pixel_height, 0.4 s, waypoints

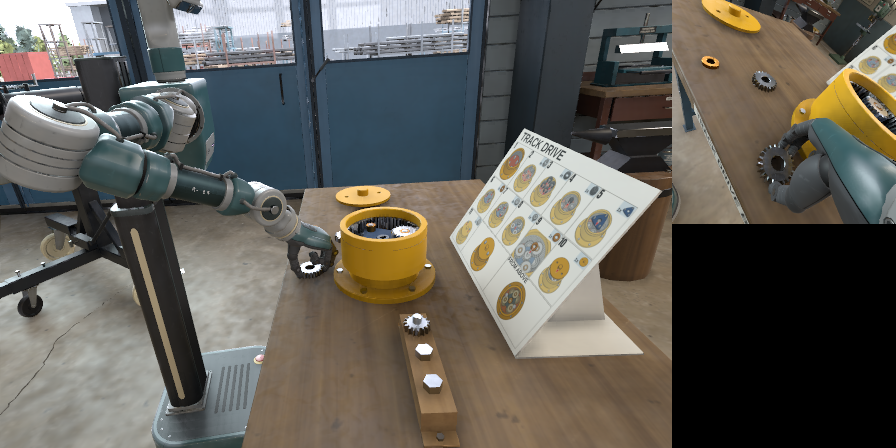R -83 439 767, -7 99 11, 85 0 53, 43, tips 14 21 123, 24 80 125, 6 77 123, -10 40 63, -21 39 57. Base. Camera 453, -2 40 92, 100 6 0

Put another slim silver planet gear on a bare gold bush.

R309244073500502501485t507543482i497471493m500478494r500500496l500500496 B500500500
